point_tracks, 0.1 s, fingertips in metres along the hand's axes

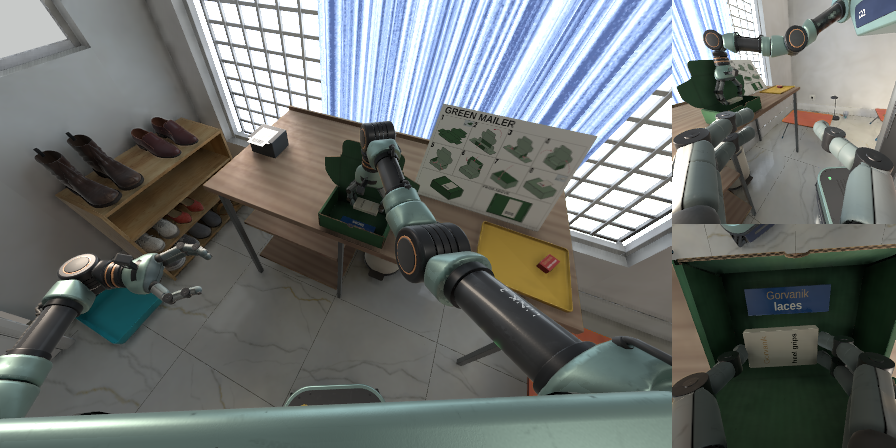R 97 -65 782, -1 62 79, -90 -34 26, 73, tips 0 -48 146, 12 42 147, -12 43 147. L -308 107 555, 100 -2 6, 5 86 -50, 66, tips 0 42 146, 12 -41 146, -12 -41 147. Base. Head -2 52. Camera 1435, 0 -61 -79
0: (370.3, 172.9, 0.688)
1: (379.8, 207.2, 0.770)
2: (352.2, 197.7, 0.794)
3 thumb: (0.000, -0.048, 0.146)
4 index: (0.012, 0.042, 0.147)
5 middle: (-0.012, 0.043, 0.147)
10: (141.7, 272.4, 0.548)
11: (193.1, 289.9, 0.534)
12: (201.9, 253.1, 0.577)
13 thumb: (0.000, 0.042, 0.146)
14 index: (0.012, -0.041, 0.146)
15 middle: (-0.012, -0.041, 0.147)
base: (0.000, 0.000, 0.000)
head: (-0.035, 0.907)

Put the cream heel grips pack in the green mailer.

0: (369.2, 181.1, 0.713)
1: (376.3, 212.6, 0.798)
2: (353.8, 204.8, 0.818)
3 thumb: (0.000, -0.039, 0.145)
4 index: (0.012, 0.035, 0.147)
5 middle: (-0.012, 0.035, 0.146)
10: (141.7, 272.4, 0.548)
11: (193.1, 290.0, 0.534)
12: (202.0, 253.0, 0.577)
13 thumb: (0.000, 0.042, 0.145)
15 middle: (-0.012, -0.040, 0.147)
head: (-0.035, 0.909)
